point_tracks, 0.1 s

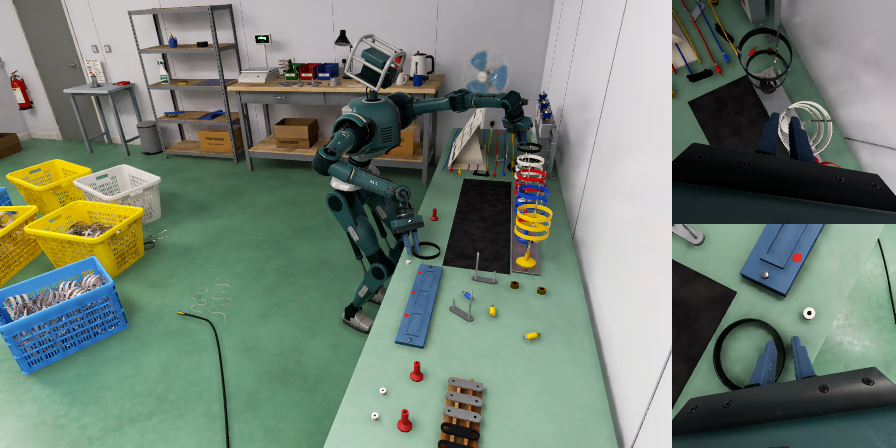R 284 95 1622, 22 97 -2, -94 21 -28, 22. L 781 -351 1850, 48 62 62, 51 38 -77, 15. Base. Camera 887, -6 -88 -47
0: (404.9, 217.0, 1.624)
1: (417.2, 247.5, 1.628)
2: (407.1, 250.1, 1.616)
10: (514.9, 117.3, 1.775)
11: (524.8, 140.3, 1.836)
12: (517.8, 138.3, 1.863)
base: (0.000, 0.000, 0.000)

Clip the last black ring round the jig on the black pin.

0: (404.8, 218.1, 1.626)
1: (417.2, 248.6, 1.630)
2: (407.1, 251.2, 1.618)
